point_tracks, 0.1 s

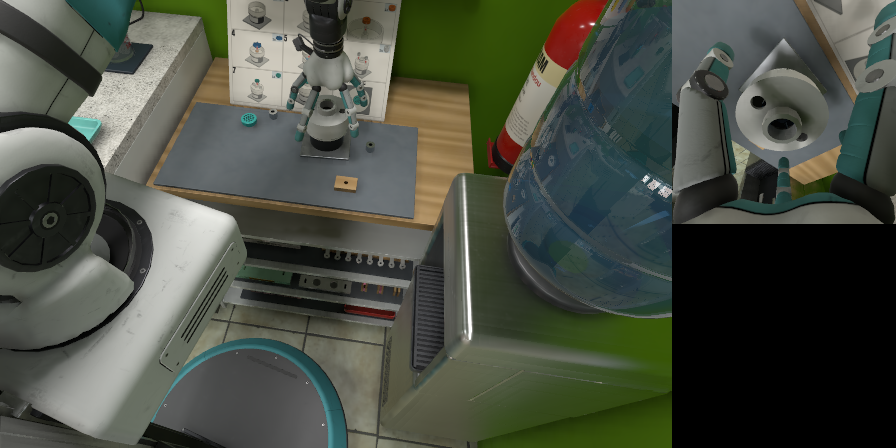R -18 -260 889, -2 56 83, 97 20 -11, 158, tips 0 -90 147, 112 -37 129, 52 73 147, -53 72 147, -112 -36 130. Base. Camera 704, 2 -55 -83
0: (327.3, 62.7, 0.789)
1: (290.0, 103.4, 0.899)
2: (365.3, 116.2, 0.879)
3: (0.000, -0.090, 0.147)
4: (0.112, -0.037, 0.129)
5: (0.052, 0.073, 0.147)
6: (-0.053, 0.072, 0.147)
7: (-0.112, -0.036, 0.130)
base: (0.000, 0.000, 0.000)

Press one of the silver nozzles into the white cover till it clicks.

0: (327.4, 61.4, 0.786)
1: (290.0, 102.4, 0.896)
2: (365.5, 115.2, 0.876)
3: (0.000, -0.082, 0.147)
5: (0.051, 0.071, 0.147)
6: (-0.051, 0.070, 0.147)
7: (-0.112, -0.037, 0.129)
